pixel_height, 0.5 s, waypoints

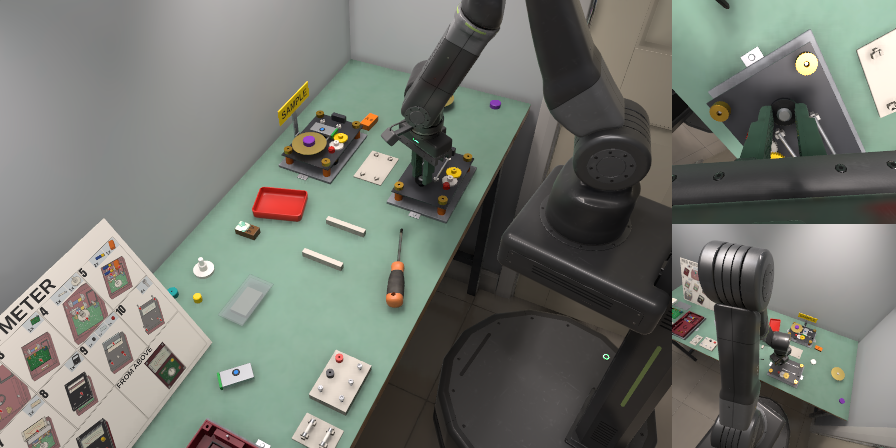R 141 878 950, 1 100 0, -60 0 80, 21. Base. Camera 947, -4 73 68, 100 5 0

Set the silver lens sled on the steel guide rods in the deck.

R401186089500474500500 B500500500
